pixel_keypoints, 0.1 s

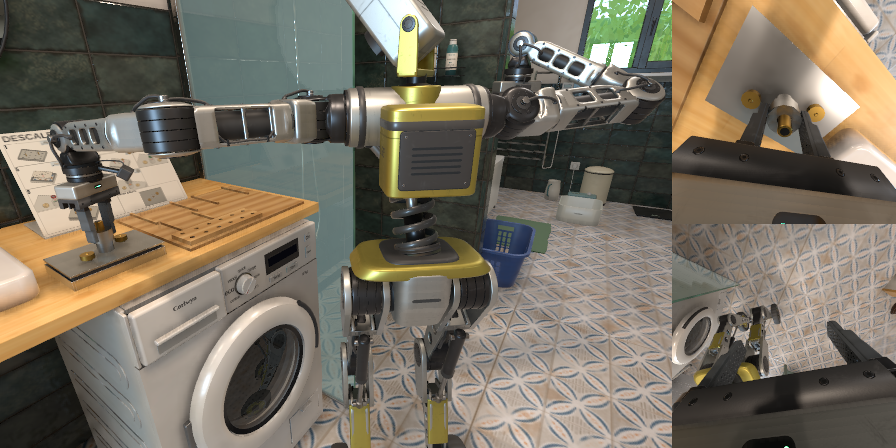R 487 -270 988, 2 93 37, 100 -4 5, 110. L -519 19 781, 2 93 37, -17 36 -92, 40. Base. Camera 1257, -2 -93 -37

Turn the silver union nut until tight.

R679286500 L252434501262514524271509478 B500500500
